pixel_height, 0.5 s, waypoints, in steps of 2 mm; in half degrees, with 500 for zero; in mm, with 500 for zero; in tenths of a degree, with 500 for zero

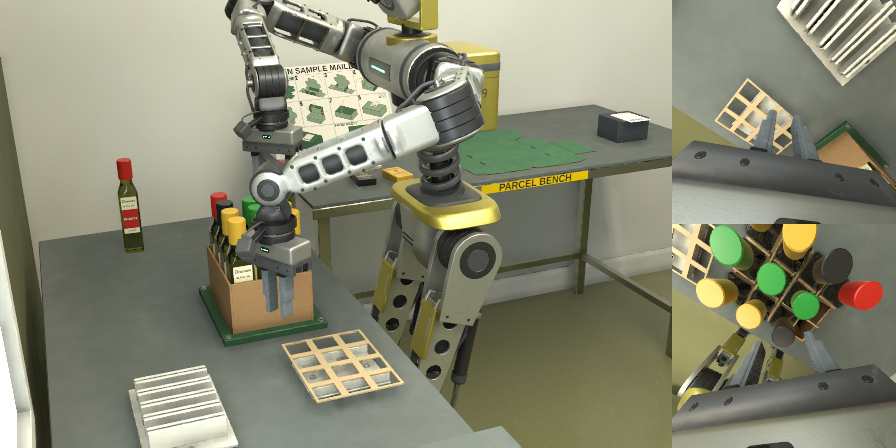R -136 512 1582, 0 100 0, -92 0 38, 56. L -109 600 1223, 0 100 0, -76 0 65, 22. Base. Camera 1522, -1 35 94, 100 3 0

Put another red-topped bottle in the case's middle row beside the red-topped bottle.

R276147531508529493500 L278305461 B500500500
